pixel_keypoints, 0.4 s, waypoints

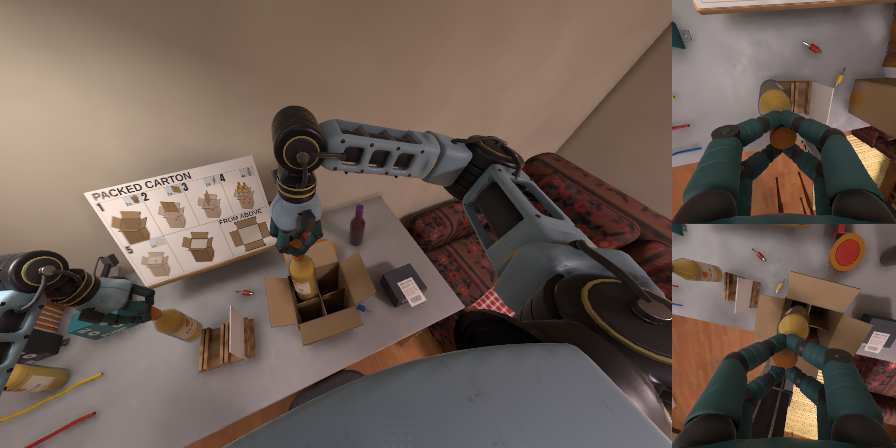R -82 41 452, -15 68 71, 83 -30 46, 0, tips 19 -2 129, 19 7 130, -19 6 129, -19 -4 129. L -445 202 525, 17 57 80, 95 -32 3, 0, tips 19 2 129, 19 -8 129, -19 -6 130, -19 4 130. Base. Head -23 52. Camera 833, 0 -62 -79

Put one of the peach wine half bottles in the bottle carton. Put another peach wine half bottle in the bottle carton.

R467530777461574735468570730t500523483i500464472m500467475r500532475 L257602495316624496304630496t499478485i500532477m500536471r500466472 B500500500
